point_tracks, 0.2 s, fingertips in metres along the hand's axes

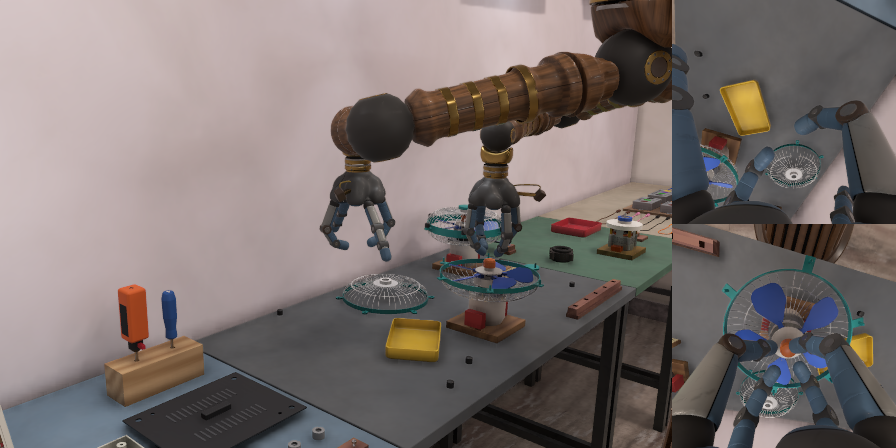R 389 59 1626, 0 97 24, -96 7 -27, 34, tips 0 -26 178, 27 -4 178, 6 27 178, -26 5 177. L 51 54 1507, 1 97 23, -92 10 -37, 46, tips 0 33 163, 146 0 157, 0 -33 163, -144 0 160. Base. Camera 653, 0 -97 -24
0: (493.0, 199.6, 1.597)
1: (499.9, 245.7, 1.633)
2: (480.7, 247.4, 1.619)
3 thumb: (0.000, -0.026, 0.178)
4 index: (0.027, -0.004, 0.178)
5 middle: (0.006, 0.027, 0.178)
6 ring: (-0.026, 0.005, 0.177)
10: (357.0, 195.4, 1.480)
11: (344.0, 247.8, 1.495)
12: (369.9, 244.7, 1.520)
13 thumb: (0.000, 0.033, 0.163)
14 index: (0.146, 0.000, 0.157)
15 middle: (0.000, -0.033, 0.163)
16 ring: (-0.144, 0.000, 0.160)
base: (0.000, 0.000, 0.000)

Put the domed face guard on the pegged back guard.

0: (497.4, 179.6, 1.611)
1: (504.9, 225.7, 1.648)
2: (484.6, 227.4, 1.632)
3 thumb: (0.000, -0.028, 0.178)
4 index: (0.029, -0.001, 0.179)
5 middle: (0.001, 0.029, 0.179)
6 ring: (-0.028, 0.001, 0.179)
10: (363.1, 200.5, 1.538)
11: (350.3, 250.7, 1.556)
12: (375.4, 247.7, 1.579)
14 index: (0.145, 0.000, 0.158)
16 ring: (-0.147, 0.000, 0.157)
